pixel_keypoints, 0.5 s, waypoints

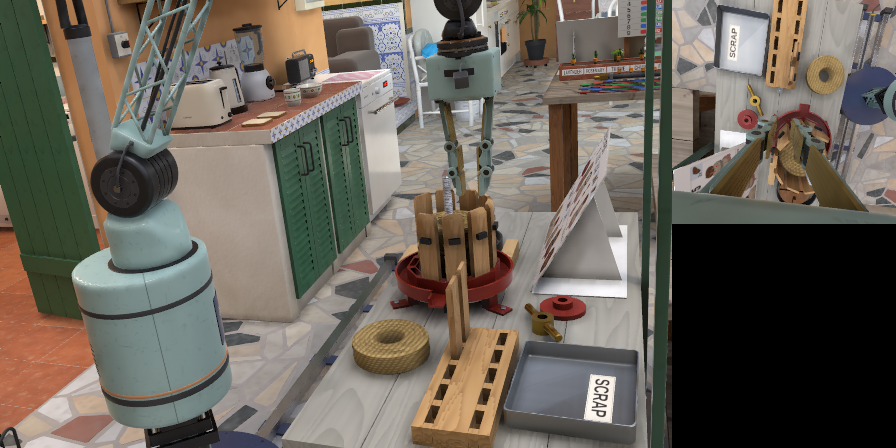R 256 -80 1312, 13 94 31, -92 -1 39, 28. Base. Camera 690, -13 -94 -33

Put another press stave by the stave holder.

R645353580661438579637439578 B500500500
